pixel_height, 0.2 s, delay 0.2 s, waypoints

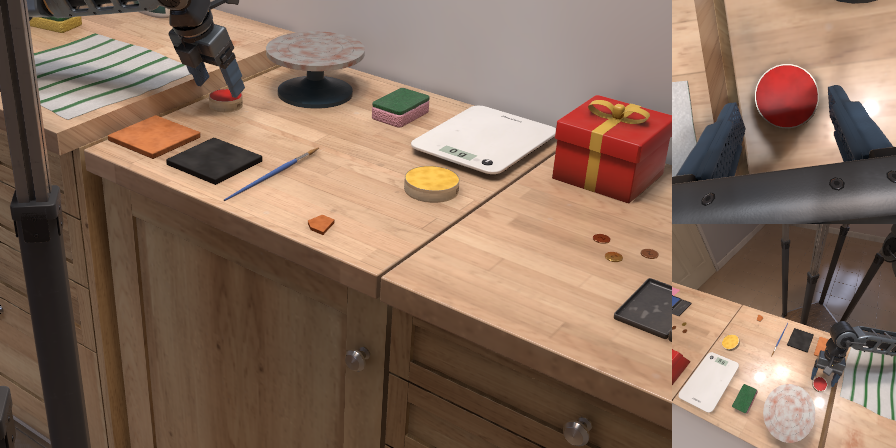R -196 690 1704, 24 91 35, 82 1 -58, 73. Camera 740, 1 50 87, 100 -2 0

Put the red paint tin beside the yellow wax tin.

R222090030500500500493
